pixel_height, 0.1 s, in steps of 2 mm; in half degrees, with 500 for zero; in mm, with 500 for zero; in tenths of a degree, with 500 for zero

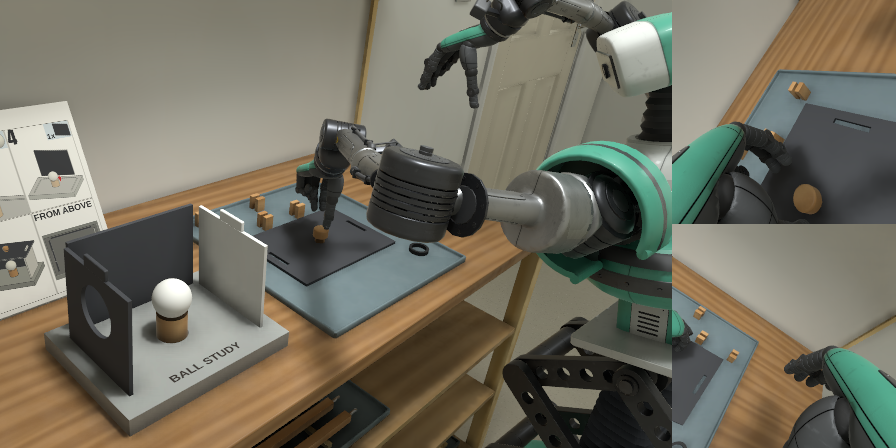R 246 297 1127, 0 100 0, -68 0 74, 96, tips 15 -12 123, 21 106 124, 4 106 125, -13 107 122, -28 104 102. L 41 543 1063, -1 100 -1, 25 0 -97, 55, tips 15 -12 125, 23 -82 126, 7 -82 125, -10 -40 66, -21 -39 59. Base. Camera 1395, 6 47 88, 99 -12 0

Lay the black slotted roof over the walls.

R448091549 L321214425500500500499t500498500i500501500m499501500r500500499l501500500 B500500500
